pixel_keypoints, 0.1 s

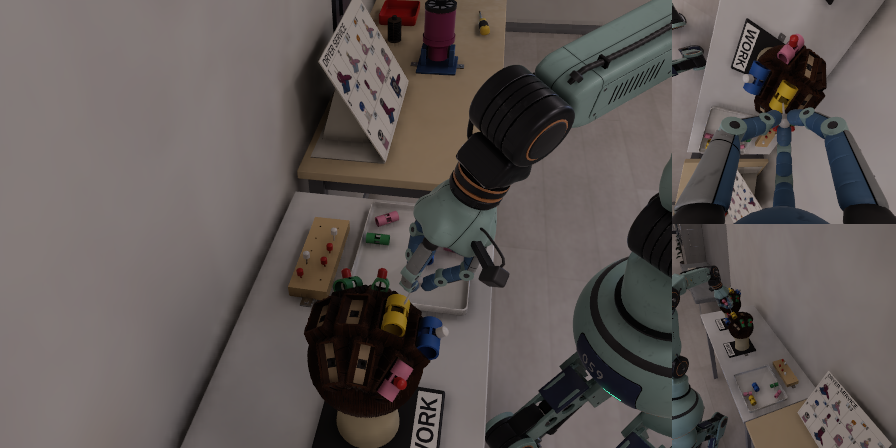R 104 67 747, -29 68 67, -93 -36 -4, 8, tips 0 -11 146, 11 6 146, -10 6 145. Base. Camera 867, -5 -75 -65

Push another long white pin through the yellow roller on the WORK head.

R622482504588585503574576503t500510495i487491492m511494494
